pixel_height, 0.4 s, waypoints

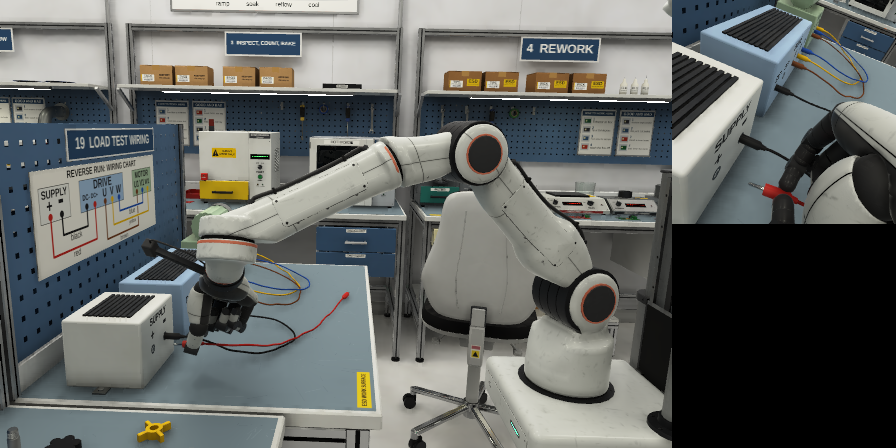R -250 408 877, -30 95 2, 3 -1 100, 0, tips 25 54 153, 27 80 155, 9 63 89, -15 61 80, -31 59 72. Base. Camera 467, 0 19 98, 100 -2 0

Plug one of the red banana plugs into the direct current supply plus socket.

R189353047500500501500t502513494i502488493m500501497r500501497l500501498 B500500500
